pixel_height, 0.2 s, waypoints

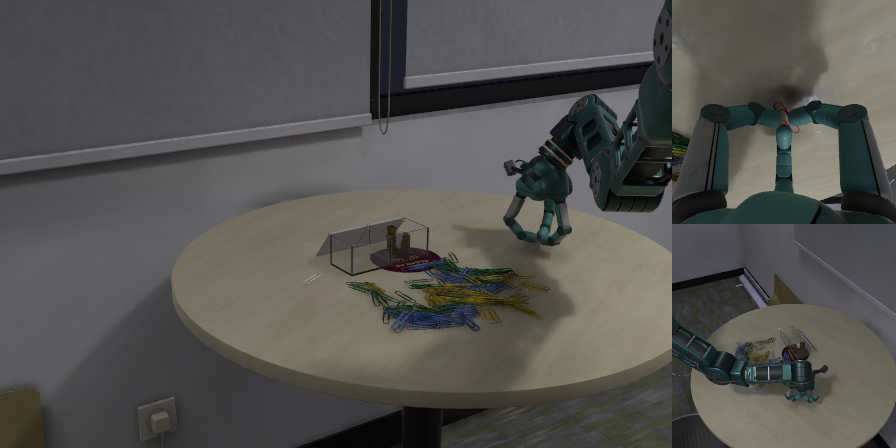R 368 511 1381, -1 100 2, 100 1 1, 10, tips 0 -12 135, 12 7 136, -11 7 135. Camera 524, 0 32 95, 100 0 0

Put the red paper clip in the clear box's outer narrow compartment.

R539232033511500501490t500500500i496497498m502498498
